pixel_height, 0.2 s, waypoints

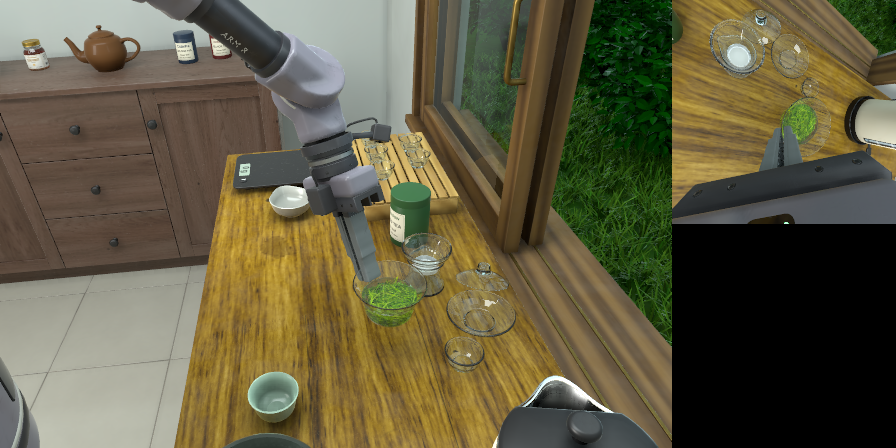R 23 451 563, 26 91 -31, 58 -41 -71, 4. Camera 574, -3 55 83, 100 5 0

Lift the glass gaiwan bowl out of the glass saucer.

R345272124500517501496
